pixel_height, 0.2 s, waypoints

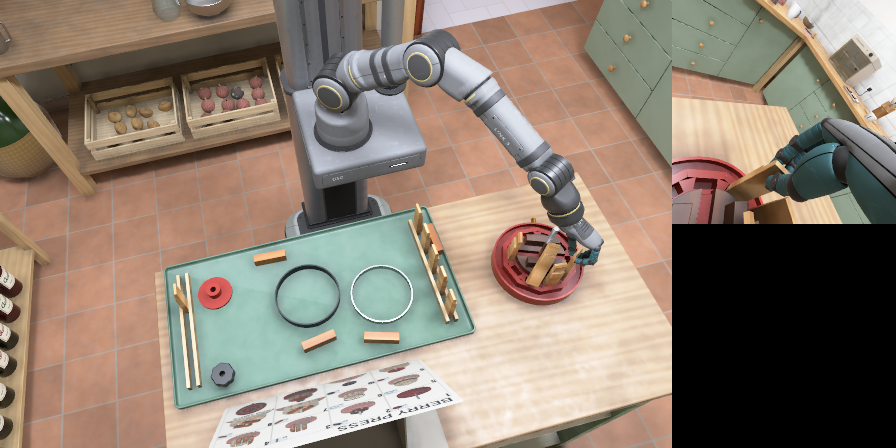R 446 993 514, 3 100 -3, 72 -5 -69, 4, tips 12 33 105, 19 49 106, 3 49 105. Base. Camera 1128, -5 85 52, 100 5 0

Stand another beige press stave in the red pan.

R574255124500500500496t500511496i499494498m500495498 B500500500
